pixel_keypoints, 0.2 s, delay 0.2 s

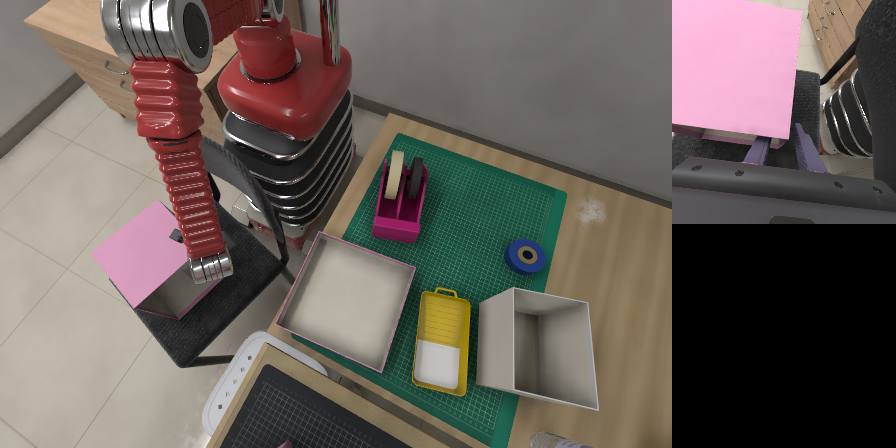R -361 75 888, -38 -1 92, 67 -69 27, 36. Camera 1453, -4 -41 -91

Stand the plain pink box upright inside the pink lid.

R374543500371541505376533494
